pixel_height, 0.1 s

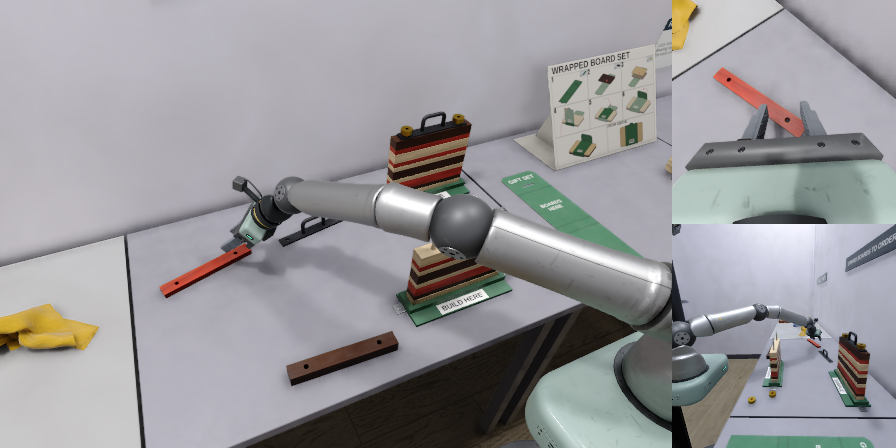R -248 713 727, -70 70 15, 21 0 98, 46. Camera 777, 0 68 74, 100 1 0

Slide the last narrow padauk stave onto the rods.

R231238061495505501460
